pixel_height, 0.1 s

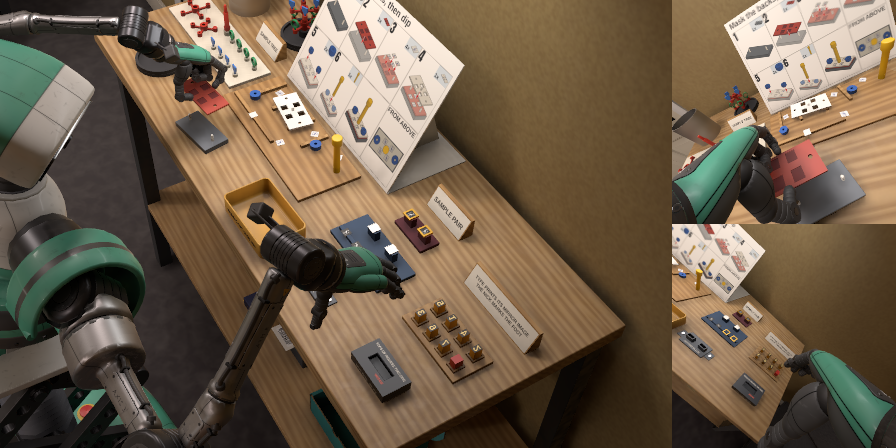R 32 1030 770, 0 100 0, 79 0 61, 96, tips 15 -12 123, 21 106 124, 4 106 125, -13 107 122, -28 104 102. L -261 1219 1443, 11 99 -13, -78 0 -63, 31, tips 16 -16 108, 16 -78 109, 6 -45 63, -11 -43 57, -22 -41 52. Base. Camera 1292, 1 75 67, 100 -1 0

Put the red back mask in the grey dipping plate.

R349301262 L200106057496499498485t501488497i502512497m500500501r500500500l500500500 B500500500
